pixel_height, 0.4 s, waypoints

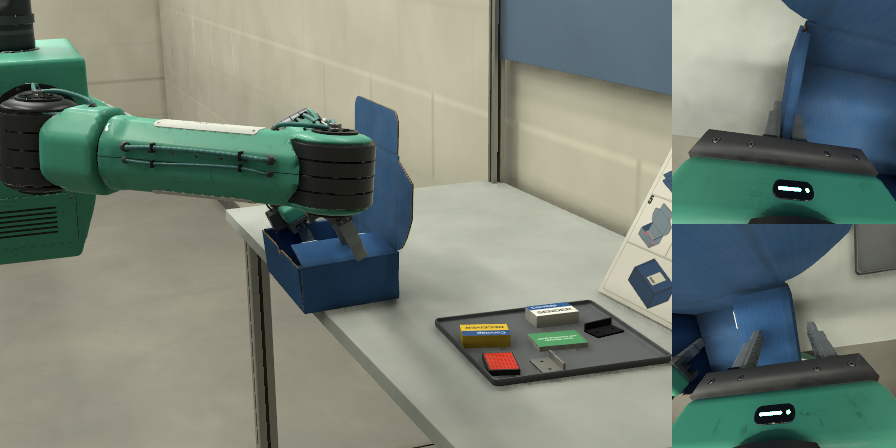R 10 498 1679, 37 91 20, 30 8 -95, 66. L -60 580 1904, 39 91 12, 30 0 -95, 9. Base. Camera 602, -1 27 96, 100 3 0

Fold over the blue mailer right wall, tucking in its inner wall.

R350268061492502496483 L313254019501501499491 B500500500
